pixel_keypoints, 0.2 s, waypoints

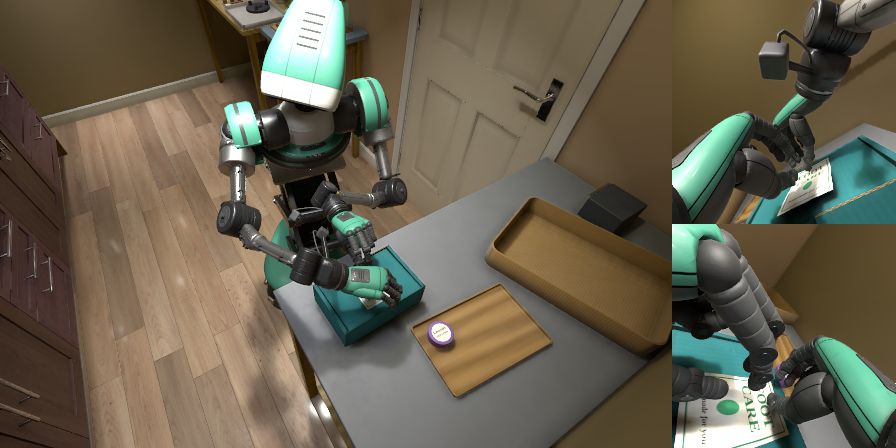R 114 166 848, 42 59 69, 91 -24 -34, 18, tips 19 30 125, 21 62 125, 4 62 125, -12 63 121, -28 65 109. L 62 95 871, 38 93 0, -32 13 94, 15, tips 15 -32 125, 24 -62 126, 7 -62 125, -10 -40 66, -22 -39 59. Base. Camera 1693, -2 -65 -76

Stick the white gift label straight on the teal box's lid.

R529573510537613512558607506t488484501i500500500m500500500r500500500l500500500 L513508495530575493534576500t500500500i500500500m500499500r500500500l501500500 B500500500
